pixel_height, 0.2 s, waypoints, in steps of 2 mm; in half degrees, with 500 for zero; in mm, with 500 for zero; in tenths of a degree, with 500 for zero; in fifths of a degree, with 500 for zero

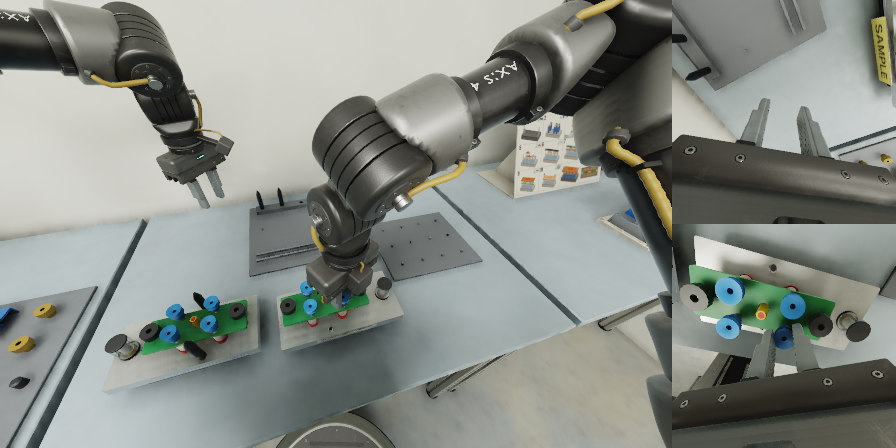R 12 375 208, 0 100 0, 74 0 68, 21. L -289 311 423, 0 100 0, -41 0 -91, 34. Base. Head 1 43. Camera 1351, 0 68 73, 100 0 0

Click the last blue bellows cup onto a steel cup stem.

R342295488500500500510 L211197520 E499500
